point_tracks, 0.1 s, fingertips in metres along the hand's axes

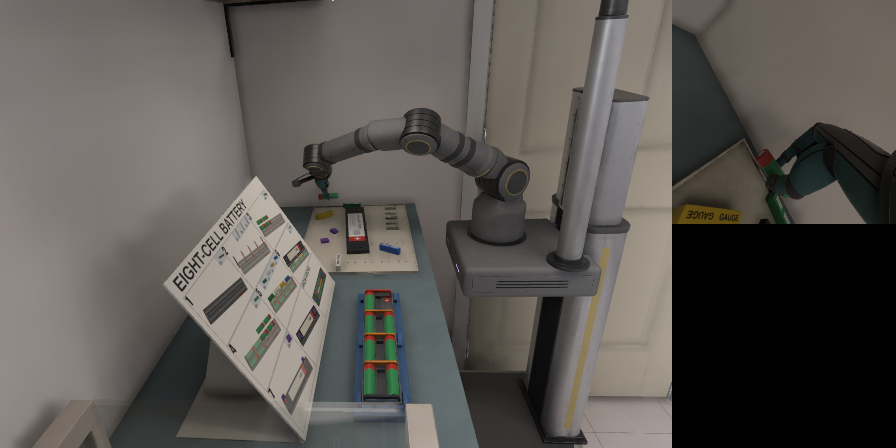R -29 -95 1367, 28 76 59, -11 -58 80, 6, tips 12 25 105, 13 50 106, 6 37 55. Base. Camera 1389, -6 -91 -41
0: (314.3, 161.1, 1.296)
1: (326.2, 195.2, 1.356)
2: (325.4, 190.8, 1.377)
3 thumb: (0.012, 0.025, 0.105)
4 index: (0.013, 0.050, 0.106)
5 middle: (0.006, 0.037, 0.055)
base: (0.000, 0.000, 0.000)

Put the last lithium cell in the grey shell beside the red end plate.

0: (315.8, 161.8, 1.263)
1: (327.7, 196.2, 1.326)
2: (326.7, 192.8, 1.342)
3 thumb: (0.013, 0.033, 0.103)
4 index: (0.014, 0.043, 0.104)
